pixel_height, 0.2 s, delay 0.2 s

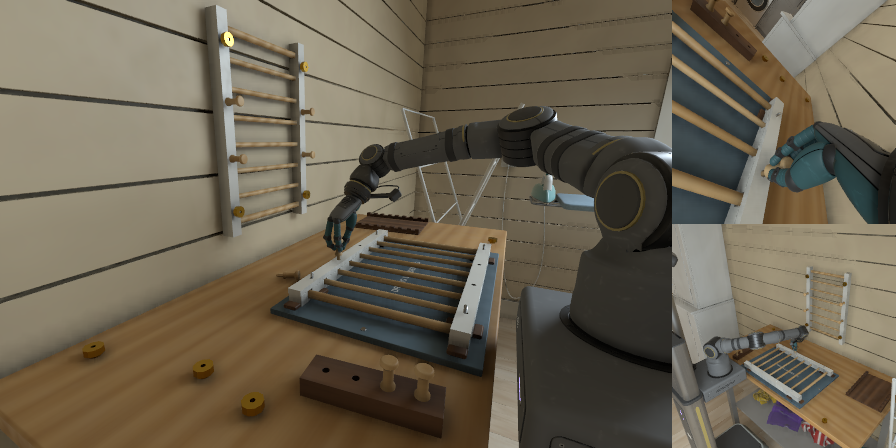R 10 232 716, -8 100 5, -74 -2 -68, 4, tips 13 31 105, 20 45 105, 5 49 105. Base. Camera 309, 0 24 97, 100 0 0

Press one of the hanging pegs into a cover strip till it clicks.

R339246075500500500496t499508498i499498499m500494497
